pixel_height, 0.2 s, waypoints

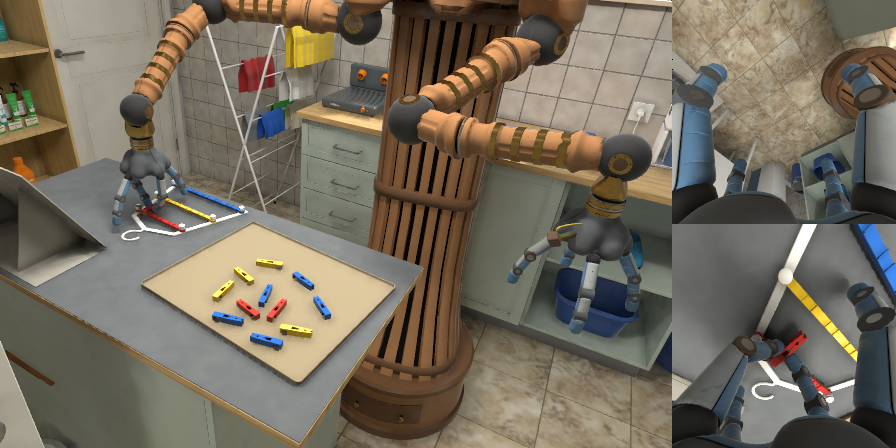R -500 670 1205, 0 100 0, 84 0 -55, 8, tips 0 -13 178, 117 0 176, 0 14 178, -116 0 177. L 502 554 737, 0 100 0, -95 0 32, 195, tips 0 110 179, 110 0 179, 0 -110 179, -110 0 179. Base. Camera 704, 3 50 86, 100 -6 0

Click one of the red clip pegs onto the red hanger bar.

R152206028500500500492t500514492i500500500m501480487r500500500 L570289150 B500500500
